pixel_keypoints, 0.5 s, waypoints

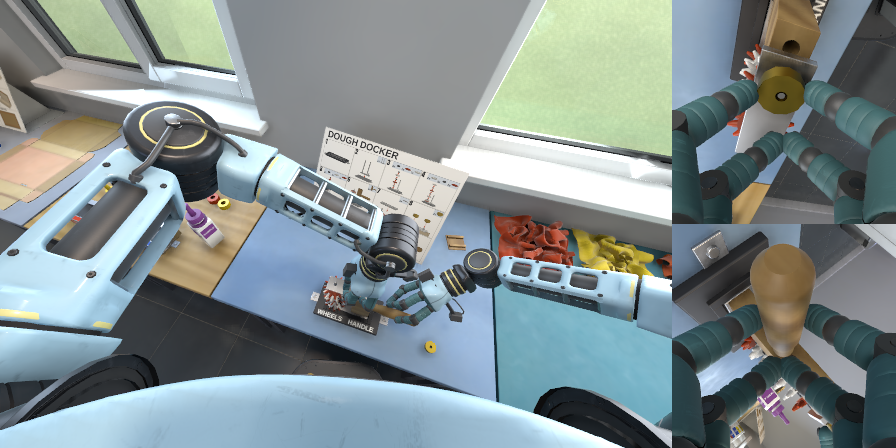R 149 211 586, -79 52 34, -25 24 -94, 19, tips 19 -18 130, 19 17 131, -19 3 131, -19 -7 130. L 42 150 529, -20 55 81, -3 83 -56, 24, tips 19 18 131, 19 -22 131, -19 -6 131, -19 6 131. Base. Camera 703, 0 -56 -83

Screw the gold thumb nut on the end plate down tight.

R603594500558620488558629513t500512496i498480492m500482490r500518490 L535567499517603514518588493t500469482i500546468m500543461r500458461 B500500500
